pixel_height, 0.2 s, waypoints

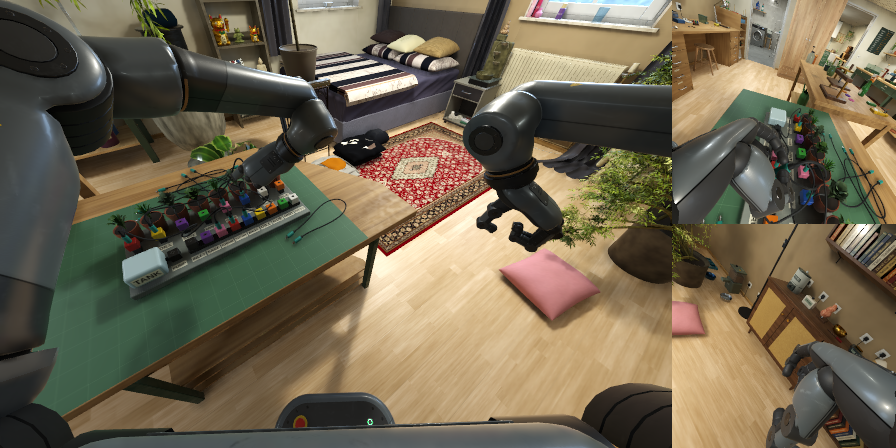R 328 335 271, 1 100 0, 84 -1 -55, 28, tips 17 16 107, 27 77 109, 6 44 74, -13 41 66. L -217 325 476, -54 62 57, 60 -18 77, 0, tips 17 -35 108, 25 -57 109, 6 -45 63, -14 -43 56. Base. Head -1 47. Camera 528, 0 74 68, 100 0 0

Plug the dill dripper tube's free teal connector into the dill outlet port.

R506237193500500500501t501499500i500500500m500500500r500500500 L253187150505488505500t502493497i500508495m500500500r500500501 B500500500
